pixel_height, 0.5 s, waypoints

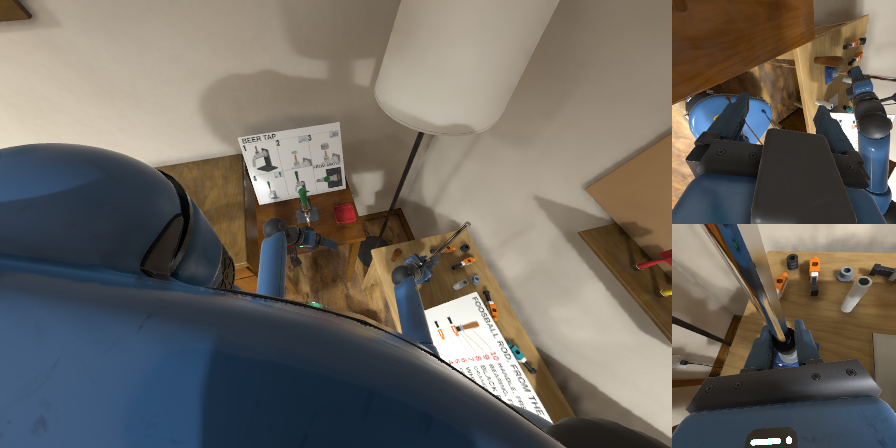R 370 869 305, 66 61 43, 55 0 -84, 31. L -46 782 338, 62 78 9, 77 -59 -24, 94. Base. Camera 980, 0 87 49, 100 0 0

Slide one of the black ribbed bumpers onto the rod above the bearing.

R423265073499500501515 L323245199 B500500500
